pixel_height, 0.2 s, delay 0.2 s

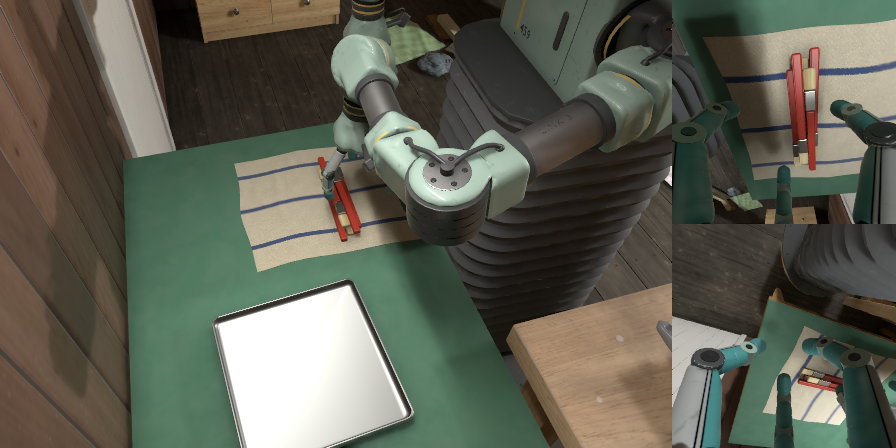R 60 640 919, 0 100 -5, 9 -5 -99, 48, tips 0 -32 146, 28 16 147, -28 16 147. L 43 683 698, 0 100 1, -79 1 -62, 111, tips 0 65 147, 54 -31 147, -53 -31 147. Base. Camera 753, 0 76 65, 100 0 0

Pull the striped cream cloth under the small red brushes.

R369105090500500500501t500500500i500500500m500500500 L379186066503434499470t500489500i484510500m517510500 B500500500
